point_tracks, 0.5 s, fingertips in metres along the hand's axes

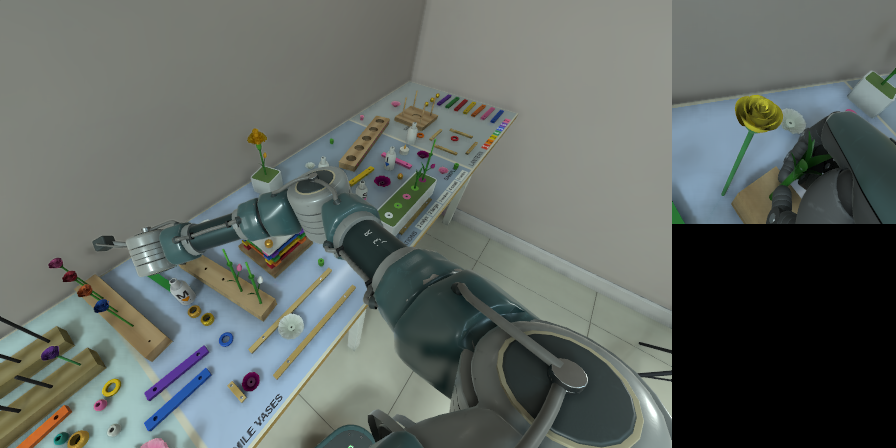R -379 75 707, -22 57 79, 2 -81 59, 0, tips 17 36 107, 19 54 109, 7 44 74, -10 40 66, -21 39 60. Base. Head -34 49. Camera 629, 0 -66 -75
0: (175.7, 226.0, 0.612)
1: (185.6, 255.8, 0.701)
2: (188.2, 249.0, 0.713)
3 thumb: (0.017, 0.036, 0.107)
4 index: (0.019, 0.054, 0.109)
5 middle: (0.007, 0.044, 0.074)
6 ring: (-0.010, 0.040, 0.066)
7 little: (-0.021, 0.039, 0.060)
base: (0.000, 0.000, 0.000)
head: (-0.600, 0.848)

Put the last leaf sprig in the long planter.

0: (167.6, 212.7, 0.579)
1: (179.1, 245.8, 0.668)
2: (181.9, 238.8, 0.680)
3 thumb: (0.018, 0.037, 0.106)
4 index: (0.020, 0.051, 0.107)
5 middle: (0.007, 0.044, 0.072)
6 ring: (-0.010, 0.041, 0.063)
7 little: (-0.021, 0.040, 0.057)
